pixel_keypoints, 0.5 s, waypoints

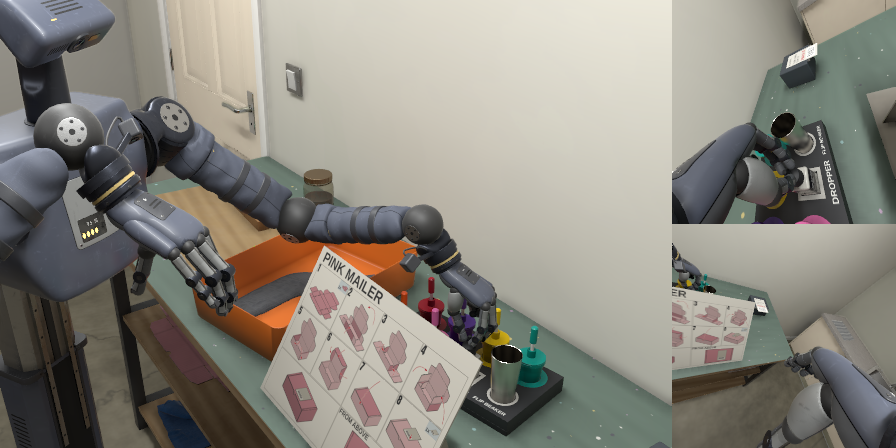R -184 81 886, 2 90 44, 97 8 -21, 96, tips 15 -12 123, 21 106 124, 4 106 125, -13 107 122, -28 104 102. L 241 204 1332, 1 91 41, -88 -19 43, 4, tips 15 -37 124, 23 -56 125, 6 -57 125, -10 -40 66, -21 -39 59. Base. Camera 1783, -2 -90 -44

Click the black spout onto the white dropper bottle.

R336464500 L635584503622668504638674502t500500500i500500500m500500500r500500500l500500500 B500500500
